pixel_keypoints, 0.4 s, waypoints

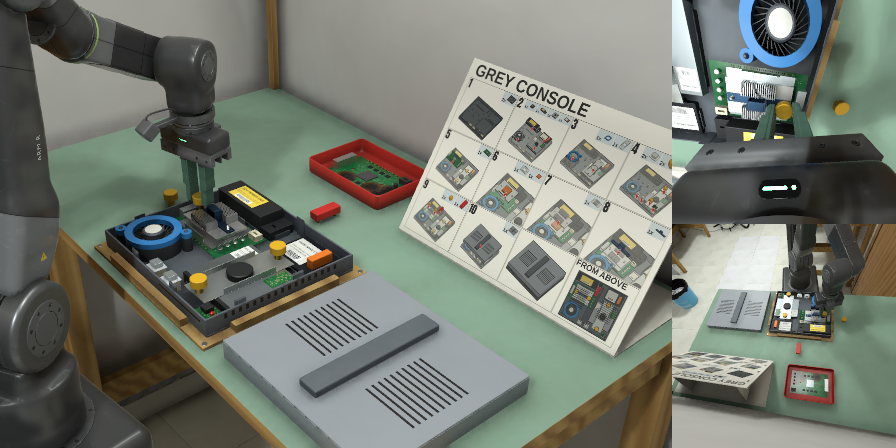R -221 -48 1391, 0 86 51, -80 -31 52, 23. Base. Camera 734, 0 -86 -52

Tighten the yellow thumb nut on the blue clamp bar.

R358355500365459502364451498 B500500500
